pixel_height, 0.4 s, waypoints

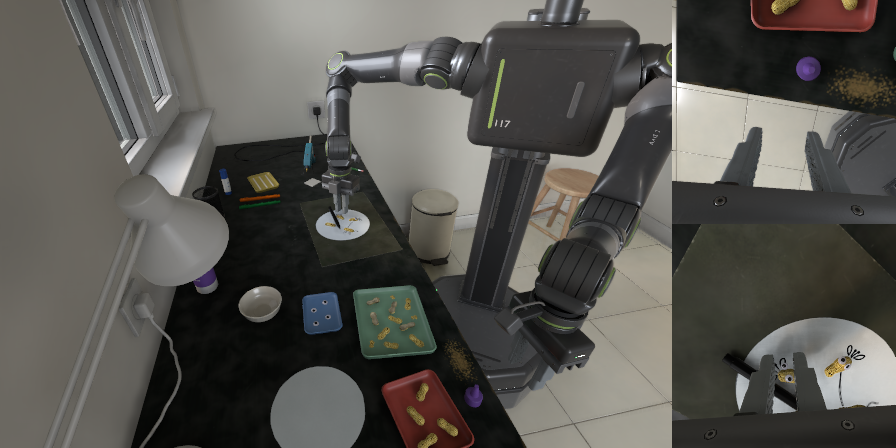R -12 609 962, 0 100 -1, 85 0 -53, 16. L 282 529 328, -6 100 -4, -25 2 97, 39. Camera 632, -3 57 82, 100 5 0

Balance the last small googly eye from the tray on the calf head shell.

R341209019500500500494 L525368103
